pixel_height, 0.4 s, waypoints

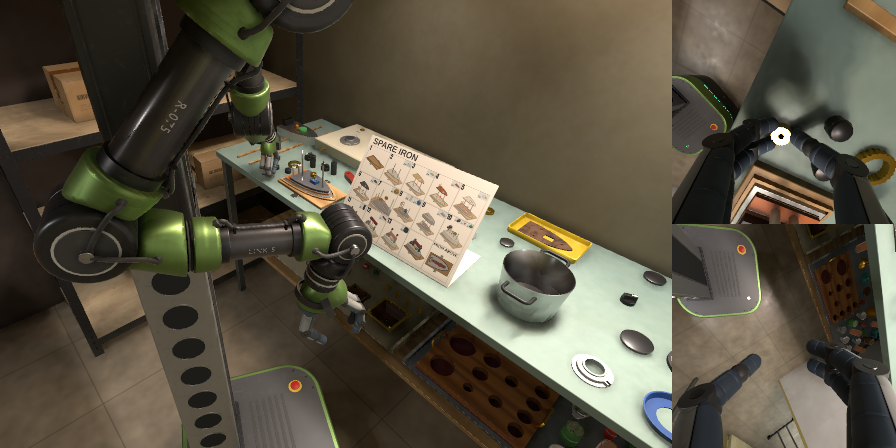R 31 623 513, 29 95 10, 89 -31 33, 49, tips 0 -34 146, 12 32 147, -12 32 147. L -212 758 1373, 0 100 0, 38 0 93, 12, tips 0 14 145, 12 -15 147, -12 -16 146. Base. Camera 775, 3 59 81, 100 -4 0

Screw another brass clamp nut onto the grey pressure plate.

R336329152500500500501t500500500i500500500m500500500 L271167036500500500488t500493498i500507498m500505498 B501500500
